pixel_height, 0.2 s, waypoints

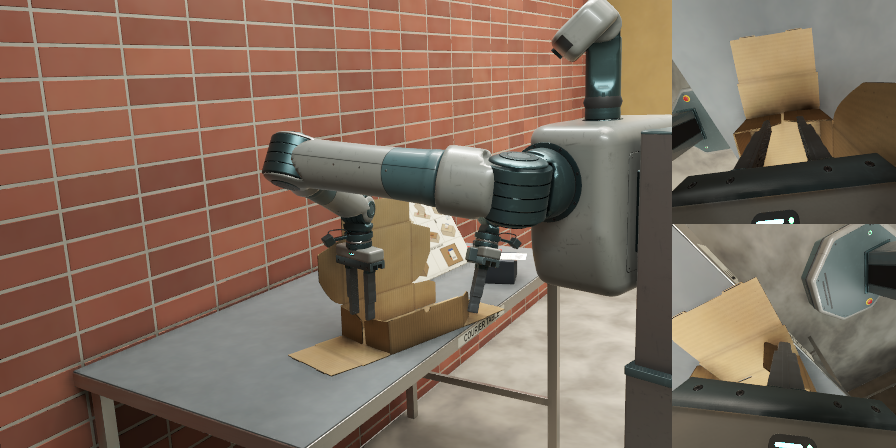R 329 592 1704, -26 94 -22, 12 -19 -97, 0. L 30 536 1567, -1 100 1, -62 -1 78, 48. Base. Camera 624, -1 20 98, 100 6 0

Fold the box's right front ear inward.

R451308032501500500500 L362318070499501498502 B500500500
